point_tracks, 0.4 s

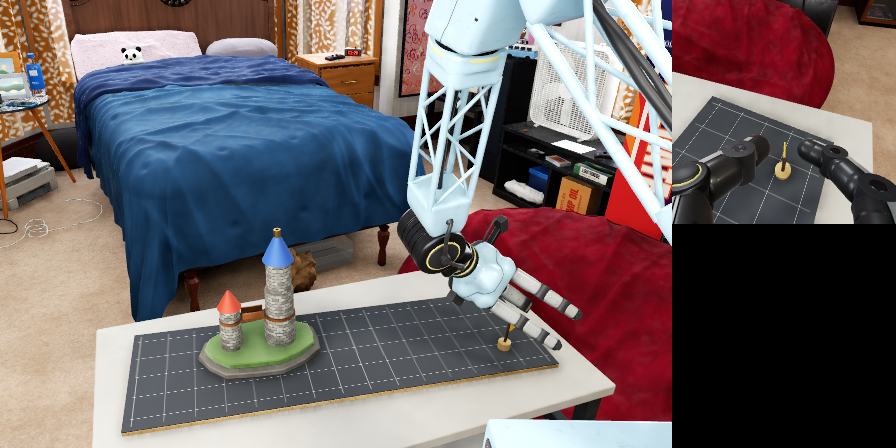R 317 131 1025, 63 40 67, 55 38 -74, 25, tips 0 -25 176, 30 124 157, 0 23 178, -30 125 157. Camera 706, 2 -89 -45
0: (477.4, 272.2, 0.945)
1: (497.9, 288.7, 1.042)
2: (516.9, 300.1, 1.008)
3: (0.000, -0.025, 0.176)
4: (0.030, 0.124, 0.157)
5: (0.000, 0.023, 0.178)
6: (-0.030, 0.125, 0.157)

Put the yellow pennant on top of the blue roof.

0: (479.2, 276.6, 0.950)
1: (499.3, 292.6, 1.047)
2: (518.2, 304.0, 1.013)
